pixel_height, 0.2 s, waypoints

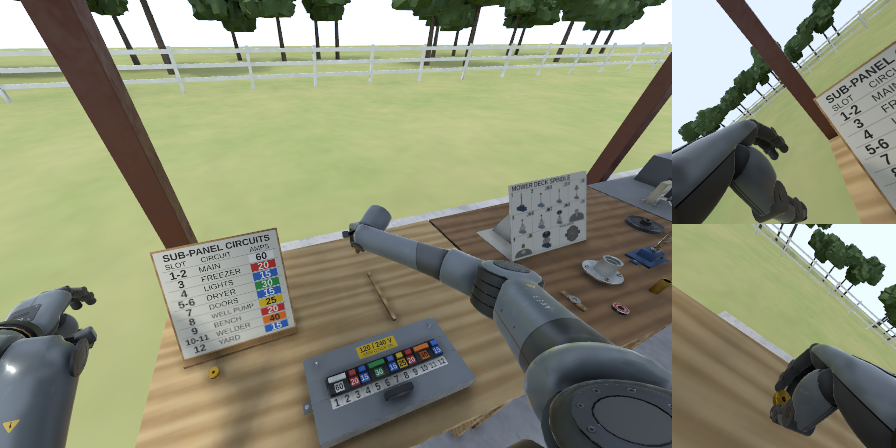R 75 607 654, 0 100 0, -22 0 98, 17, tips 16 28 123, 25 61 125, 6 62 124, -13 41 57. L -486 435 254, -20 94 29, 50 35 -79, 69, tips 17 -4 124, 27 -89 125, 6 -89 124, -13 -40 67. Base. Camera 706, 0 61 79, 100 0 0

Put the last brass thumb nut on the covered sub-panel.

R360246116500499500485t502519494i499490497m500492497r500500500 L083321272500500500499t500500500i500500500m500500500r500500500 B500500500
